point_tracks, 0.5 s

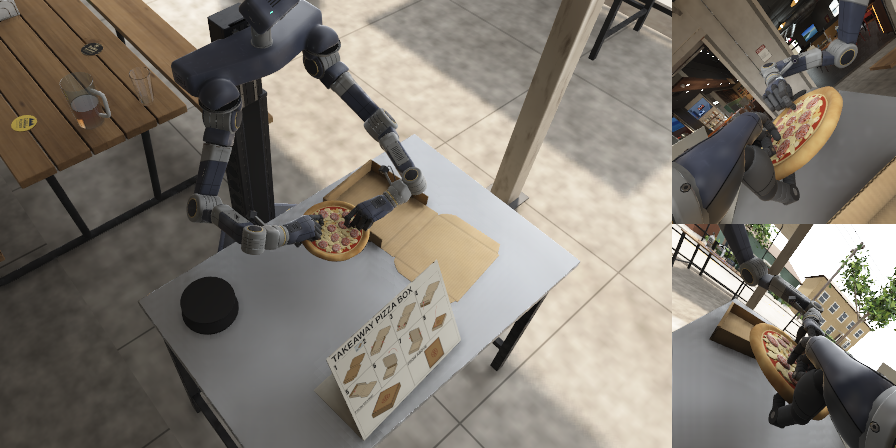R -73 33 1783, 38 35 86, 76 -64 -8, 30, tips 16 16 107, 16 79 108, 6 44 74, -10 40 66, -22 40 60. L 59 13 1806, -45 73 52, 73 -4 68, 31, tips 16 -15 107, 16 -78 107, 6 -44 74, -10 -40 66, -21 -39 60. Base. Camera 2389, 4 -62 -79
0: (294.4, 220.1, 1.680)
1: (305.3, 238.9, 1.784)
2: (317.6, 228.4, 1.781)
3: (0.016, 0.016, 0.107)
4: (0.016, 0.079, 0.108)
5: (0.006, 0.044, 0.074)
6: (-0.010, 0.040, 0.066)
7: (-0.022, 0.040, 0.060)
10: (372.0, 198.5, 1.743)
11: (359.3, 226.6, 1.823)
12: (347.9, 227.4, 1.788)
13: (0.016, -0.015, 0.107)
14: (0.016, -0.078, 0.107)
15: (0.006, -0.044, 0.074)
16: (-0.010, -0.040, 0.066)
17: (-0.021, -0.039, 0.060)
base: (0.000, 0.000, 0.000)

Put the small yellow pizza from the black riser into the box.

0: (294.4, 219.7, 1.679)
1: (305.3, 238.6, 1.784)
2: (317.6, 228.2, 1.780)
3: (0.016, 0.016, 0.106)
4: (0.015, 0.078, 0.108)
6: (-0.010, 0.041, 0.066)
7: (-0.021, 0.039, 0.060)
10: (372.0, 198.1, 1.743)
11: (359.3, 226.3, 1.823)
12: (348.1, 227.1, 1.788)
13: (0.016, -0.016, 0.106)
14: (0.016, -0.077, 0.107)
15: (0.006, -0.044, 0.075)
17: (-0.022, -0.039, 0.059)
base: (0.000, 0.014, 0.015)
